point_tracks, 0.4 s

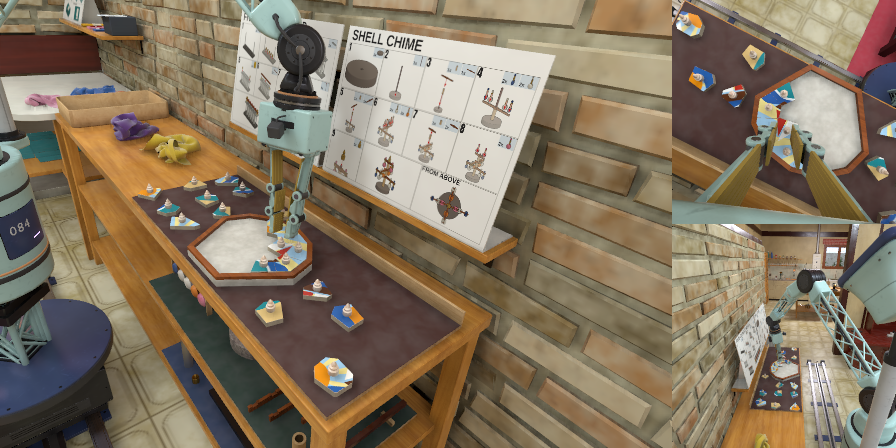R -108 -1 879, -14 92 35, -85 -29 43, 28. Base. Camera 522, 7 -88 -48
0: (289.3, 166.9, 0.836)
1: (292.6, 225.8, 0.869)
2: (274.5, 219.2, 0.889)
base: (0.000, 0.000, 0.000)

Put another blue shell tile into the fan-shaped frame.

0: (311.2, 178.4, 0.754)
1: (314.9, 241.9, 0.792)
2: (296.9, 232.8, 0.818)
